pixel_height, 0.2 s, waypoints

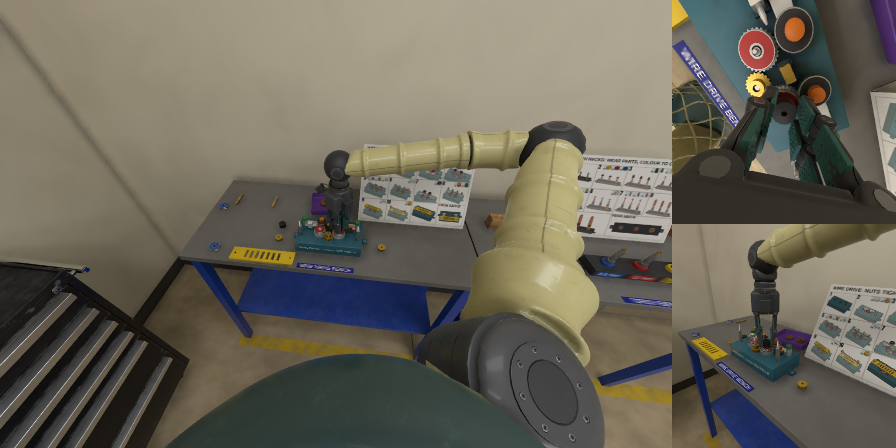R 10 596 595, 0 100 0, 75 0 66, 25. Base. Head -35 45. Camera 703, 0 71 71, 100 0 0

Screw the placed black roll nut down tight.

R338223106500549500494 B500500500
